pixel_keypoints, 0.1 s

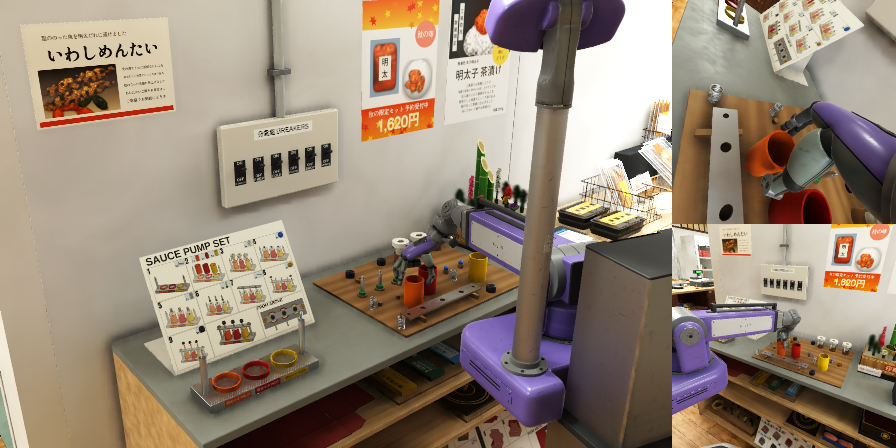R 225 163 1917, 1 93 36, -100 1 0, 70, tips 15 5 122, 24 90 123, 6 90 123, -9 32 78, -19 32 71. Base. Camera 925, 0 -93 -36

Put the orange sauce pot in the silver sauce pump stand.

R578525500590582500562583500t500501500i500498500m500497500r500500500l500500501 B500500500
